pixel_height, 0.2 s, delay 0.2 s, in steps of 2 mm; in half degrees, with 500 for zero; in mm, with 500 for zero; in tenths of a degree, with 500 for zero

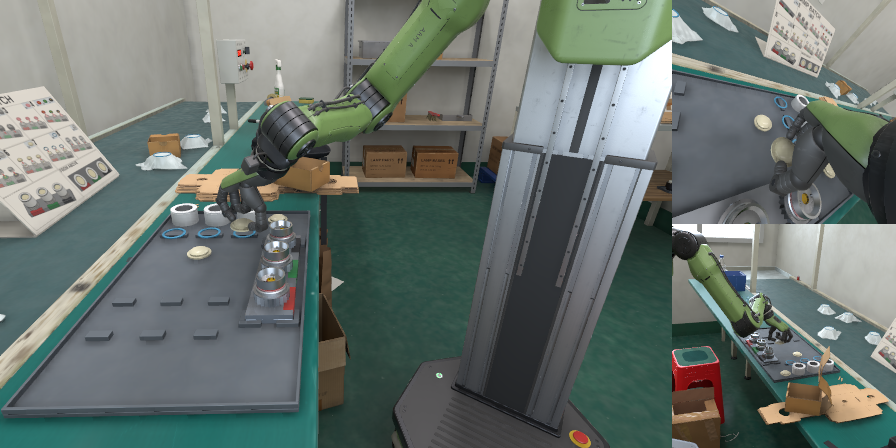R -168 316 653, -4 100 2, -80 -4 59, 24, tips 16 19 107, 16 73 108, 6 43 68, -10 40 60. Base. Camera 1150, 1 43 90, 100 -1 0

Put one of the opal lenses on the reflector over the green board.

R254224425501468499485t500506498i501493497m500500497r500501497 B500500500
